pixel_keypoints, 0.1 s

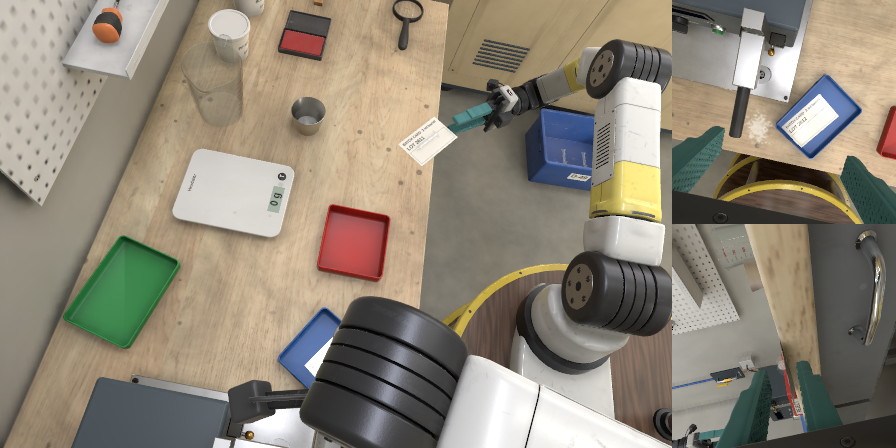R 287 -237 1089, -89 37 -27, -10 41 91, 26. L 1 196 486, -10 41 91, 17 -89 42, 110. Camera 863, 10 -41 -91

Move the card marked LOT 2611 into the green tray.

R656328498619343498613360498 L515761500510681500489866500
